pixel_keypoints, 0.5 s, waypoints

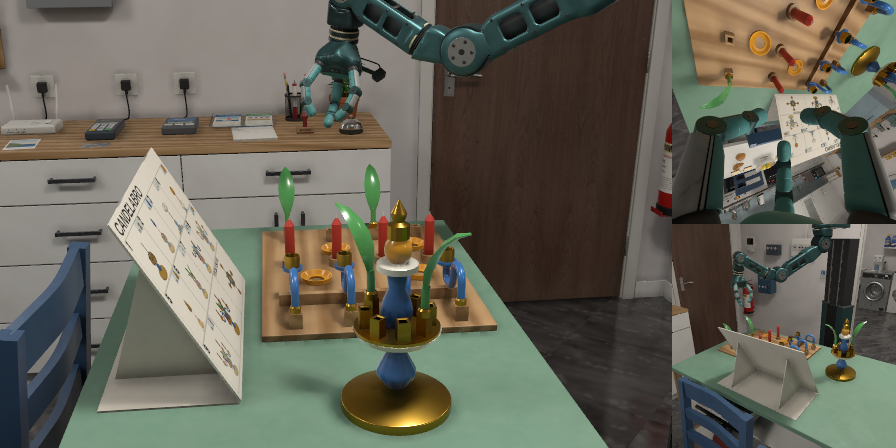R -17 -215 1507, -21 95 -21, -9 -24 -97, 45, tips 0 -31 152, 27 15 152, -27 16 153. Base. Camera 571, -1 -95 -32

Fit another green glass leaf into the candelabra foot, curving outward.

R527307577528394579530379578t500500500i500500500m500500500 B500500500
